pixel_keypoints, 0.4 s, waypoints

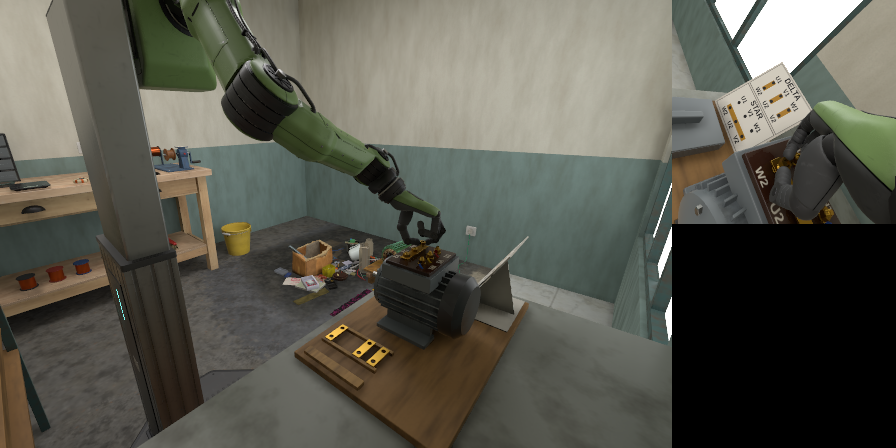R 200 53 708, 11 98 16, 99 -9 -13, 3, tips 18 33 106, 18 60 108, 7 44 67, -10 42 59. Base. Camera 469, -1 -95 -32

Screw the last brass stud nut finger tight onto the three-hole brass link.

R584456485581532508588533497t500503499i501495498m500501497r500501498 B500500500
